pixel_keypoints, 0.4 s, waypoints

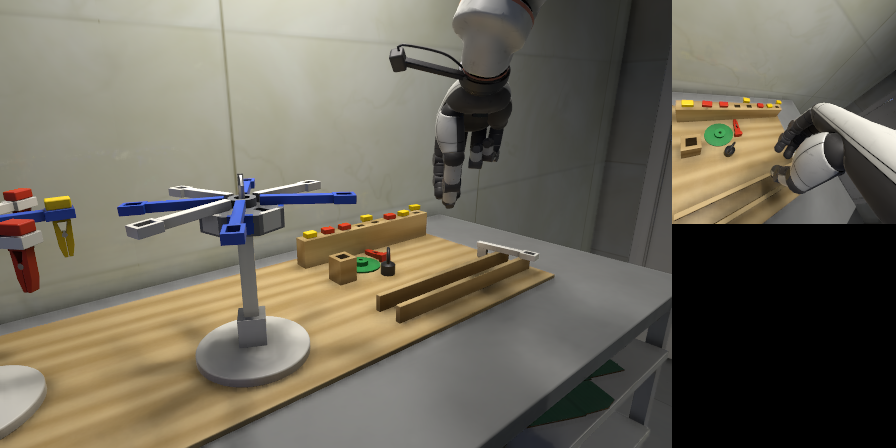R 188 -54 703, -1 94 35, 18 -34 92, 23, tips 21 45 177, 33 89 178, 9 89 178, -14 57 94, -30 55 84. Base. Camera 329, -2 -96 -29

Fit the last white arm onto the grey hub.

R669380596656482607662473586t500500500i500500500m500500500r500500500l500500500 B500500500
